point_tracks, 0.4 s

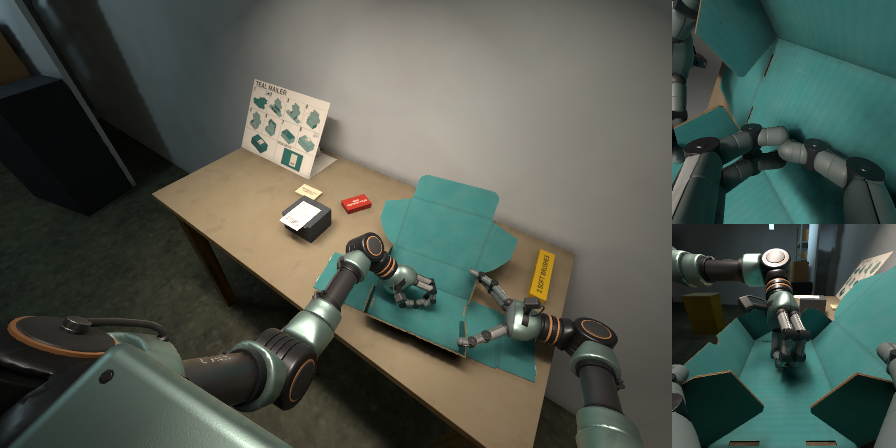R 304 188 667, -89 -21 40, 43 -68 60, 126, tips 0 -94 133, 12 89 136, -12 105 127. L 238 208 740, 72 63 28, -68 57 46, 0, tips 0 4 128, 12 -4 131, -12 -4 130. Base. Camera 694, 0 -70 -71
0: (522.6, 320.5, 0.619)
1: (458.6, 330.6, 0.624)
2: (468.4, 278.1, 0.711)
3: (0.000, -0.094, 0.133)
4: (0.012, 0.089, 0.136)
5: (-0.012, 0.105, 0.127)
10: (395.4, 275.9, 0.706)
11: (422.7, 304.0, 0.745)
12: (429.0, 300.6, 0.735)
13: (0.000, 0.004, 0.128)
14: (0.012, -0.004, 0.131)
15: (-0.012, -0.004, 0.130)
base: (0.000, 0.000, 0.000)

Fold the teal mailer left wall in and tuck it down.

0: (524.2, 326.3, 0.628)
1: (461.4, 334.1, 0.628)
2: (471.7, 281.3, 0.713)
3: (0.000, -0.076, 0.145)
4: (0.012, 0.078, 0.145)
5: (-0.012, 0.103, 0.129)
10: (393.2, 281.2, 0.718)
11: (421.8, 308.5, 0.752)
12: (427.9, 305.0, 0.743)
13: (0.000, 0.005, 0.128)
14: (0.012, -0.003, 0.130)
15: (-0.012, -0.003, 0.129)
